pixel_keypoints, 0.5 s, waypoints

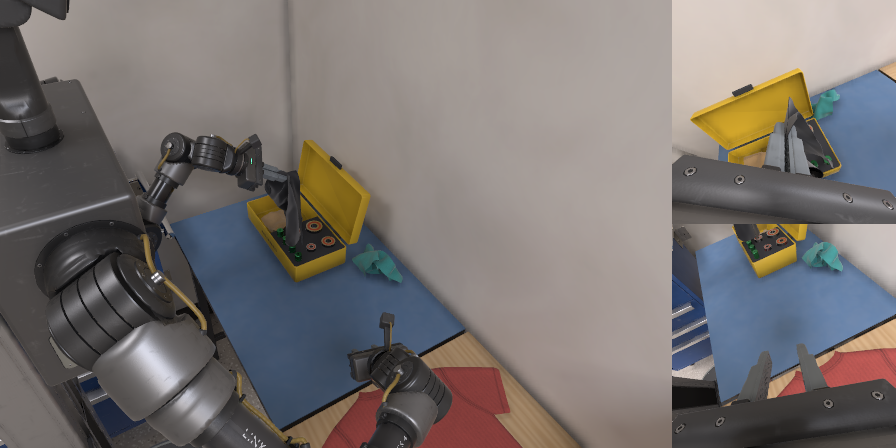R 63 274 1042, -21 6 97, 96 -15 22, 33. L -145 -127 1294, 75 19 63, 9 92 -38, 2. Base. Camera 1072, 3 -76 -65

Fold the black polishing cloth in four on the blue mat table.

R552721488521707488545698489 L407425481451452468449439476 B500500500
